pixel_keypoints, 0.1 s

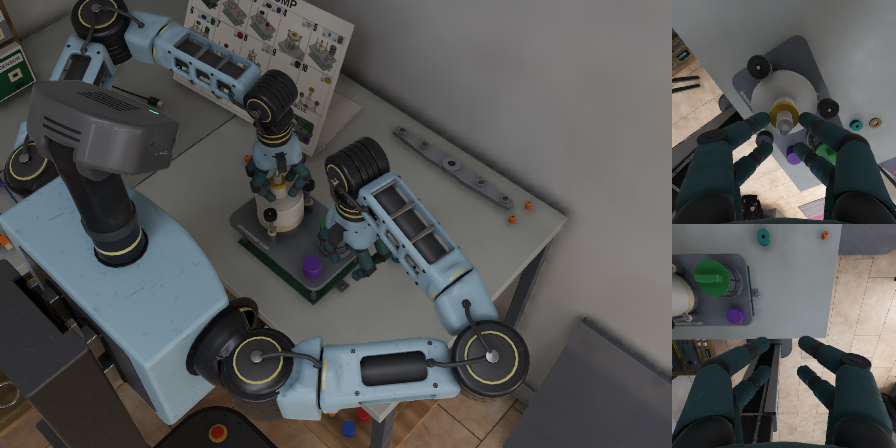R 29 54 1163, 0 59 81, 73 55 -41, 29, tips 18 -22 131, 19 23 131, -19 23 131, -19 -23 131. L -102 -69 1331, 0 59 81, 96 -23 17, 28, tips 19 23 131, 19 -22 131, -19 -20 130, -19 18 130. Base. Camera 1230, 0 -59 -81

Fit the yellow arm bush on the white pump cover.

R518482500505535501529564499t500500500i500500500m500500500r500500500 L439375500457438501430447500t500503500i500497500m500497500r500504500 B500500500
